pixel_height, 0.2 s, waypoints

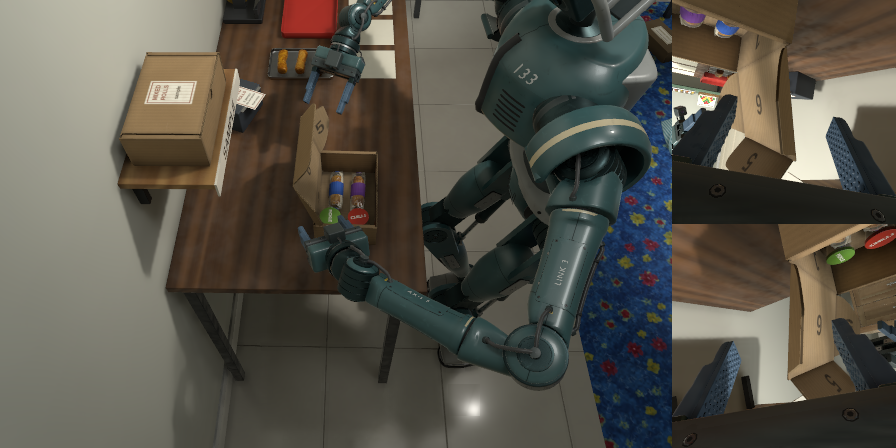R -43 906 914, -36 55 -76, 90 -1 -44, 76. L -43 917 577, -32 49 81, -94 -5 -34, 74. Base. Camera 1078, -1 84 54, 100 2 0

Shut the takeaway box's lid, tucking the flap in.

R319102173496481518504 L319227159505521520503 B500500500
